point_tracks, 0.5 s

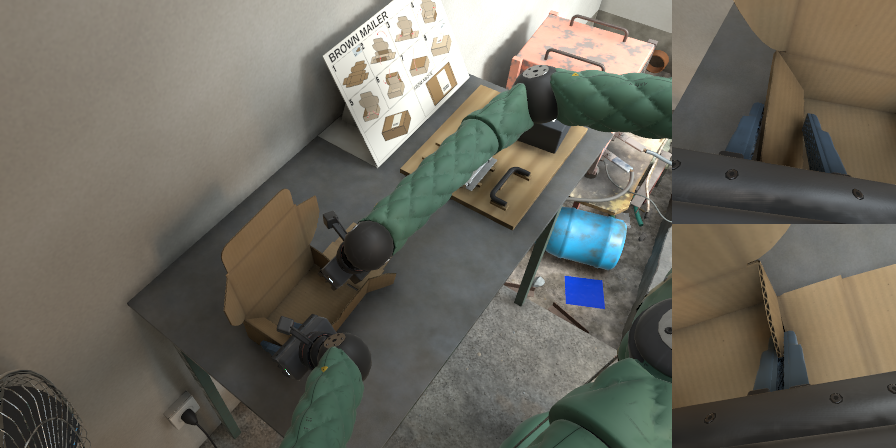R -8 101 1219, -32 30 90, 65 -62 44, 3. L -112 214 1105, -61 -3 79, 63 -63 45, 42. Camera 1041, -6 -61 -79
0: (350.7, 257.2, 1.111)
1: (327.7, 275.0, 1.214)
2: (334.8, 267.8, 1.224)
10: (312.2, 348.4, 1.009)
11: (286.7, 324.0, 1.119)
12: (264.7, 347.4, 1.090)

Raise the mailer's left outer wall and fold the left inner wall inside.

0: (350.5, 259.2, 1.119)
1: (327.6, 277.6, 1.221)
2: (335.2, 269.8, 1.232)
10: (309.1, 352.2, 1.016)
11: (280.6, 327.7, 1.120)
12: (263.3, 345.8, 1.098)
